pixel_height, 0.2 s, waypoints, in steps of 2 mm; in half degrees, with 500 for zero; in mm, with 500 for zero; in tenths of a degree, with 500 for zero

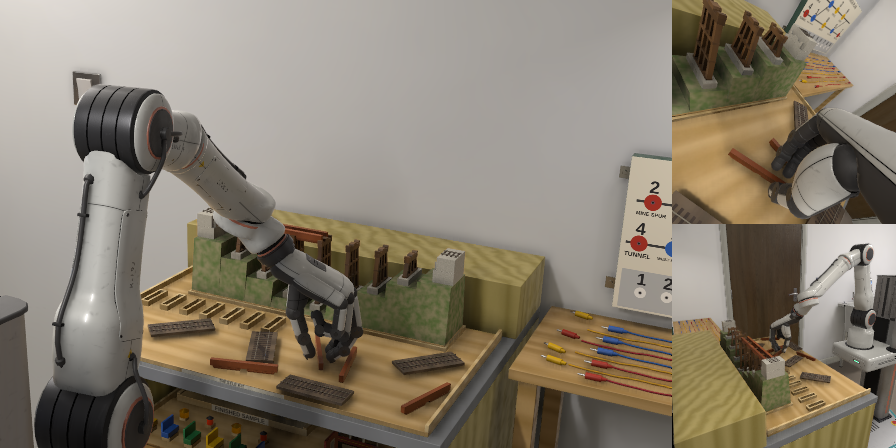R -3 696 1478, 0 100 0, 100 0 7, 16, tips 22 48 177, 34 85 178, 9 86 178, -14 57 94, -30 56 85. Base. Camera 1597, 1 30 95, 100 -3 0

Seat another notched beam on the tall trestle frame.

R319351447500500500491t500506500i500495500m500495500r500500500l500500500 B500500500
